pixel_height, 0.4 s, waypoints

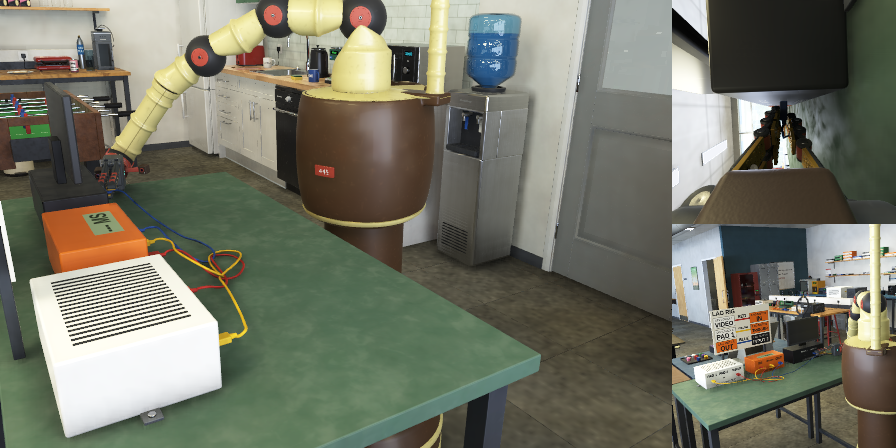R -573 411 1398, 23 5 -97, -2 100 5, 11. Base. Camera 457, 0 33 94, 100 -1 0

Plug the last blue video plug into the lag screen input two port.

R107189048500500501516 B500500500
